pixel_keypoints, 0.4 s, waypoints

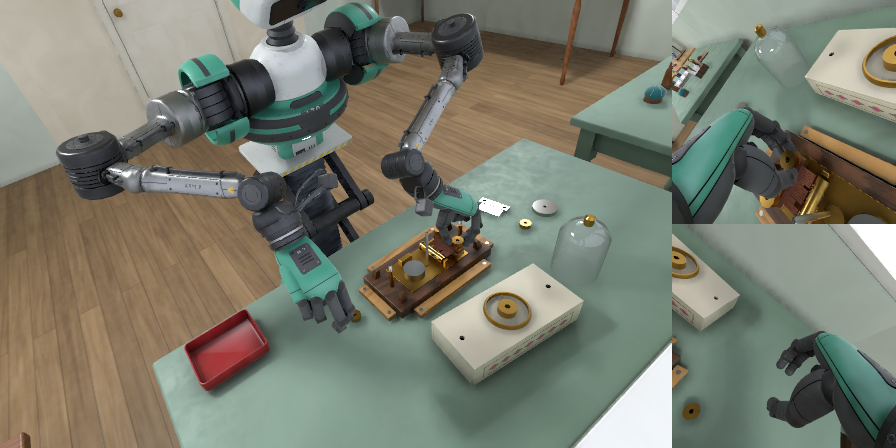R -8 139 658, 15 75 64, 56 47 -68, 38, tips 15 20 124, 23 74 125, 6 73 125, -10 40 66, -21 39 59. L 256 32 847, 16 75 64, -99 15 7, 16, tips 13 -29 124, 24 -61 125, 6 -60 125, -10 -40 63, -21 -39 57. Base. Camera 674, -16 -75 -64

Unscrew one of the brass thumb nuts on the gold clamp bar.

R481550499485610499504643500t500500500i500500500m500500500r500500500l500500500 L622453501617525495623516509t504483495i499508497m500506497r500500495l500499496 B500500500
